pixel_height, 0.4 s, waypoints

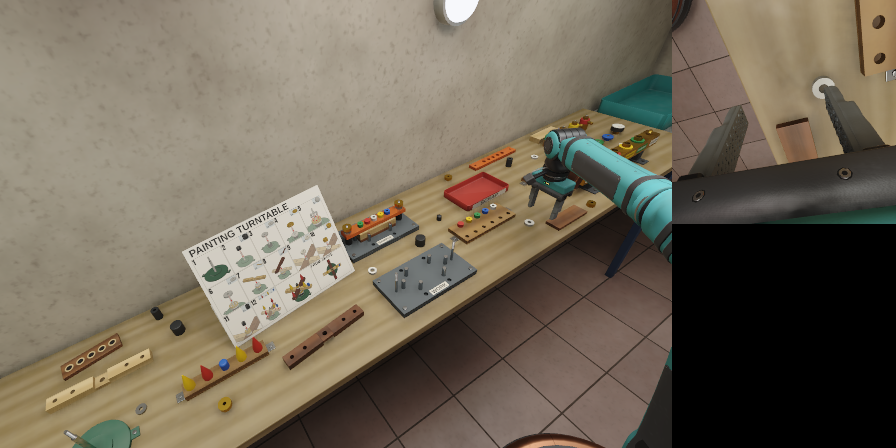R 574 731 875, -1 100 0, -46 0 89, 68. Base. Camera 840, -7 64 77, 99 11 0

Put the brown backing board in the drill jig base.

R566202080500494499500
